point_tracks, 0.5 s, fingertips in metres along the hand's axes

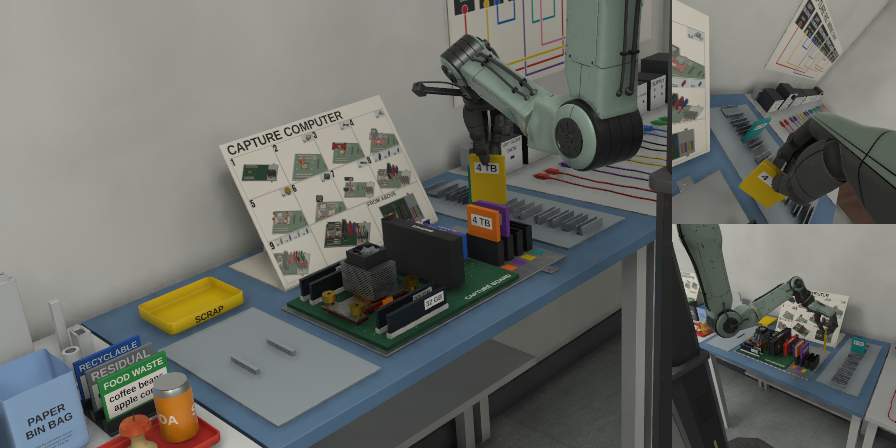R 294 -138 1702, 16 88 45, 43 -47 77, 5, tips 20 44 148, 30 69 149, 8 68 149, -13 52 67. Base. Camera 1493, -11 -93 -36
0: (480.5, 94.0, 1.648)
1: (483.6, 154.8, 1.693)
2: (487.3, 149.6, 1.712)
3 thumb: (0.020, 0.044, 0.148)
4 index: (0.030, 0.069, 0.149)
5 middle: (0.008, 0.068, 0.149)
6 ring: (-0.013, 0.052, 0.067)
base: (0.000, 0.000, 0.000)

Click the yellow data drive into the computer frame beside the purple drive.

0: (489.4, 102.6, 1.586)
1: (493.0, 165.2, 1.631)
2: (499.3, 161.1, 1.642)
3 thumb: (0.020, 0.058, 0.144)
4 index: (0.029, 0.062, 0.147)
5 middle: (0.008, 0.060, 0.146)
